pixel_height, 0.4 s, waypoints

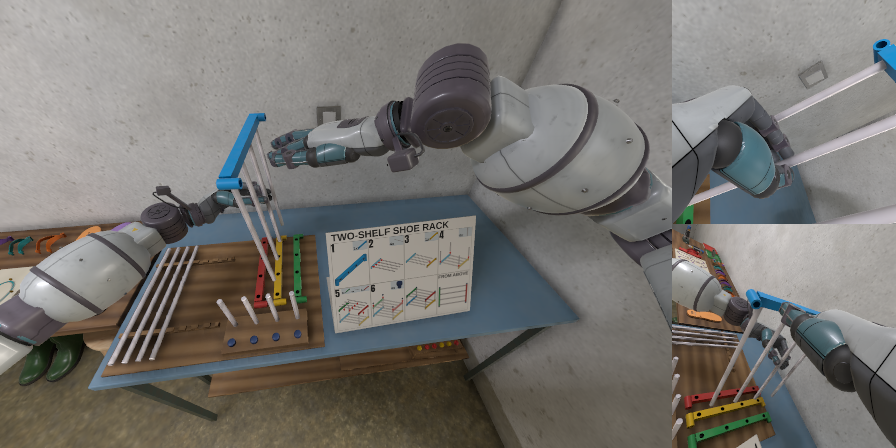R -27 260 369, -24 96 15, -81 -28 51, 31, tips 72 128 92, 37 170 128, 7 189 126. L -208 398 534, 100 1 -7, -7 -9 -99, 7, tips 19 -45 152, 29 -71 154, 6 -75 154. Base. Head -7 43. Camera 690, 0 69 73, 100 0 0

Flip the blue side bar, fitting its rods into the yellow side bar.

R321189429500500500502t500500500i500506494 L263199279502500499493t503480493i500513495m500509496 B500500500
